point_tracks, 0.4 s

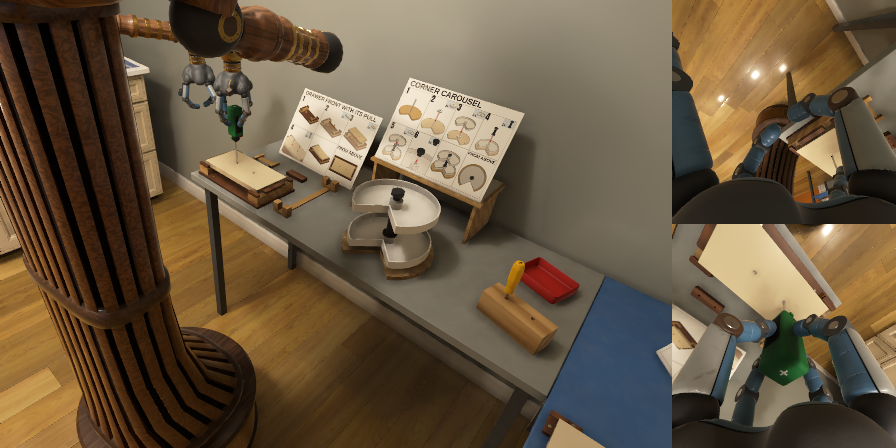R -369 -380 1560, -9 80 59, -76 -44 48, 35, tips 0 -28 178, 28 2 179, -1 27 178, -27 1 178. L -557 -485 1770, -9 81 58, 64 -40 66, 20, tips 0 20 163, 146 0 157, 0 -19 163, -146 0 157. Base. Camera 866, 9 -81 -58
0: (232.4, 86.4, 1.489)
1: (239.1, 121.4, 1.546)
2: (229.2, 116.5, 1.573)
3: (0.000, -0.028, 0.178)
4: (0.028, 0.002, 0.179)
5: (-0.001, 0.027, 0.178)
6: (-0.027, 0.001, 0.178)
10: (197.9, 77.0, 1.701)
11: (204.8, 105.2, 1.783)
12: (196.7, 107.3, 1.757)
13: (0.000, 0.020, 0.163)
14: (0.146, 0.000, 0.157)
15: (0.000, -0.019, 0.163)
16: (-0.146, 0.000, 0.157)
base: (0.000, 0.000, 0.000)

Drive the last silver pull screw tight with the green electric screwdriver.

0: (232.5, 89.8, 1.494)
1: (237.8, 123.8, 1.556)
2: (230.7, 120.3, 1.575)
3: (-0.003, -0.008, 0.168)
4: (-0.002, 0.002, 0.162)
5: (0.000, -0.005, 0.159)
6: (0.002, 0.005, 0.161)
10: (197.8, 77.0, 1.700)
11: (204.7, 105.1, 1.782)
12: (196.6, 107.2, 1.756)
14: (0.146, 0.000, 0.158)
15: (0.000, -0.020, 0.163)
16: (-0.145, 0.000, 0.157)
